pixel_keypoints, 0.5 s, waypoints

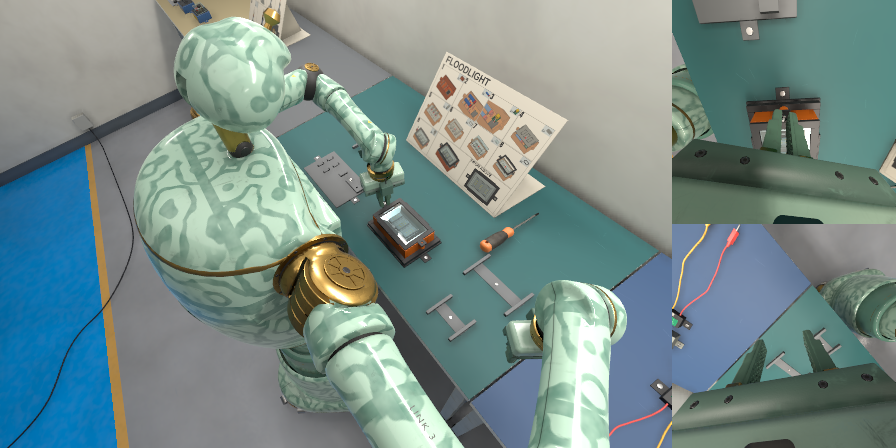R 338 228 592, 18 56 81, -98 8 16, 52. L 141 -66 990, 18 56 81, 95 -31 1, 8. Base. Camera 855, -18 -57 -81

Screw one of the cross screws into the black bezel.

L544423500553461500540468500
